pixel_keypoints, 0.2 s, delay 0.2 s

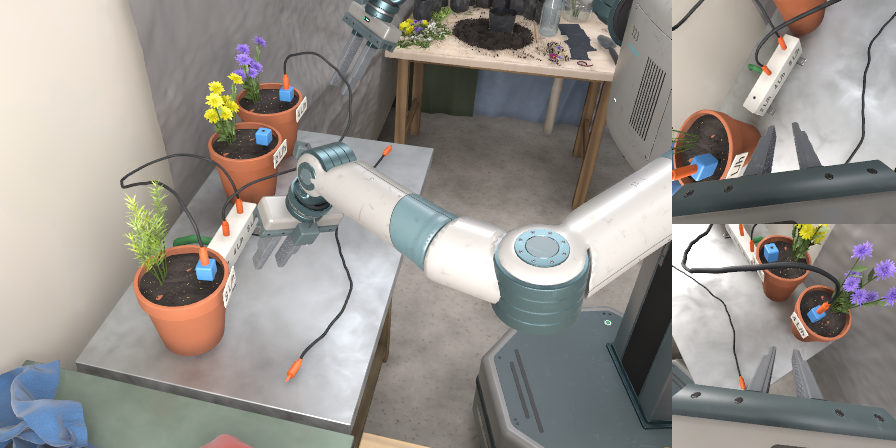R 12 -304 1493, -45 79 42, -58 -62 54, 30. L -112 60 1162, -39 53 76, 87 -7 50, 30. Base. Camera 879, -1 -77 -63

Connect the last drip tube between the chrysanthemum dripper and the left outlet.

R537236492530318507514302505 L463509471459587458429583466 B500500500
